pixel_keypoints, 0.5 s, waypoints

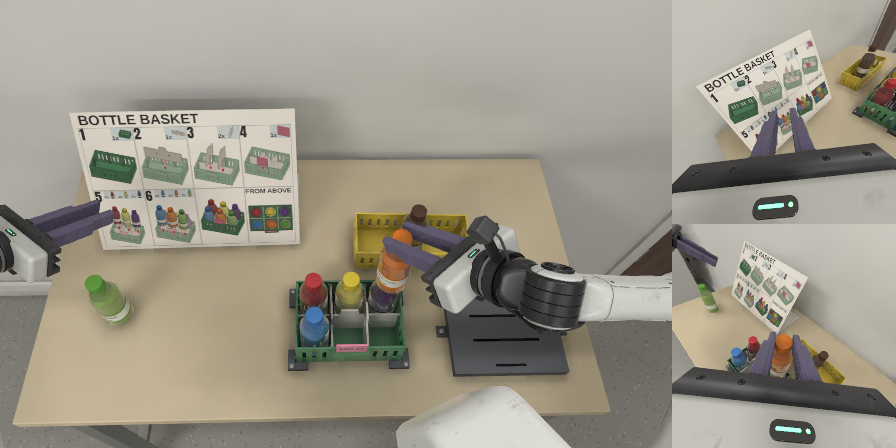R 98 21 794, -55 -23 80, 75 -55 36, 29. L -401 -18 891, 48 -33 81, 81 51 -28, 22. Base. Camera 1812, 3 -52 -85

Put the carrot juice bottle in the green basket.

R583611533517593523524579512 L197519500
